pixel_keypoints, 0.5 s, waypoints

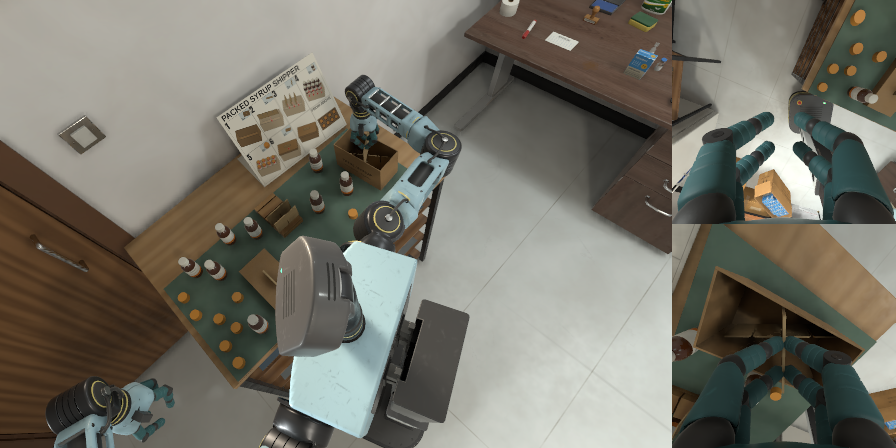R 100 -278 1259, 14 46 87, 97 9 -21, 0, tips 19 -7 131, 19 7 131, -19 6 131, -19 -8 130. L -373 387 779, 12 46 88, 36 -84 39, 20, tips 19 18 131, 19 -18 131, -19 -18 131, -19 18 131. Base. Camera 1148, -12 -46 -88

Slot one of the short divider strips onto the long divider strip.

R527352530525387529533388527t500512494i500481489m500481490r500517491 L286772500328758502315791499t500500500i500499500m500499500r500501500
